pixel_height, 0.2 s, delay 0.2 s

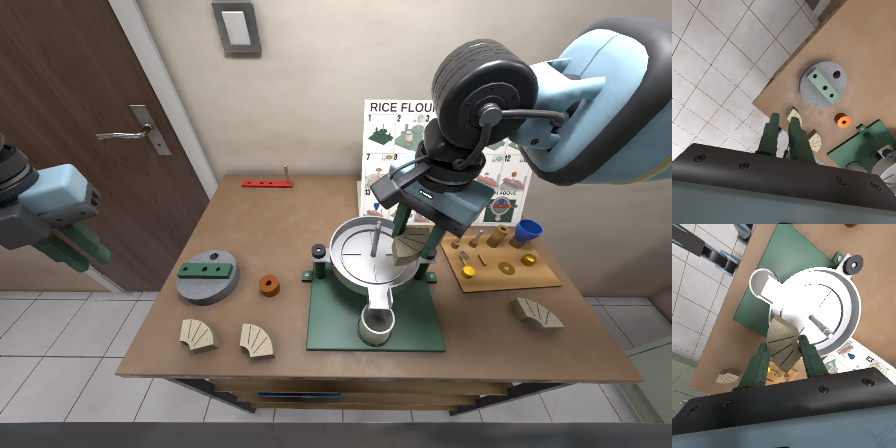R 118 285 234, -3 100 3, -71 -4 70, 40. L -339 273 192, 0 100 0, 86 0 51, 15. Base. Head 0 47. Camera 474, 0 73 68, 100 0 0

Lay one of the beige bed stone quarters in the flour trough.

R405236188501501501494 L089257201 B500500500 E500499
